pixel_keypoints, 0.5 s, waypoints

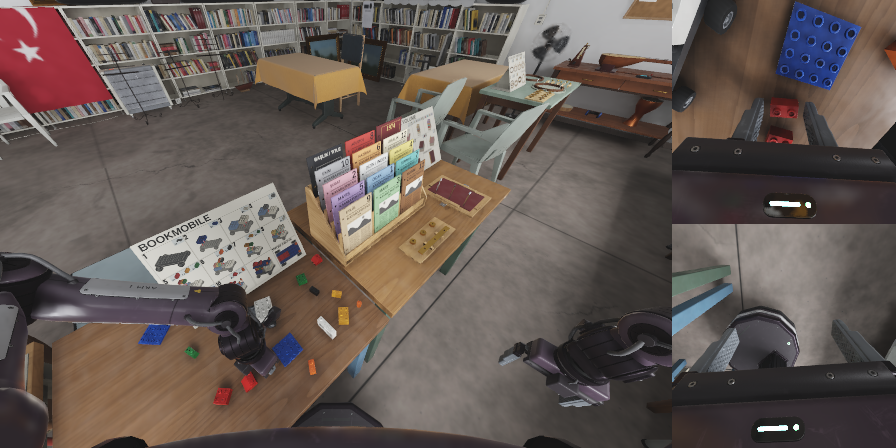R 450 354 512, 0 70 71, 77 45 -44, 110. L -195 375 607, 0 70 72, 83 41 -39, 46. Base. Head 0 46. Camera 718, 0 -70 -72

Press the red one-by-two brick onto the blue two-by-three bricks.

R734709498 L416686505430708519425701490 B500500500 E501501
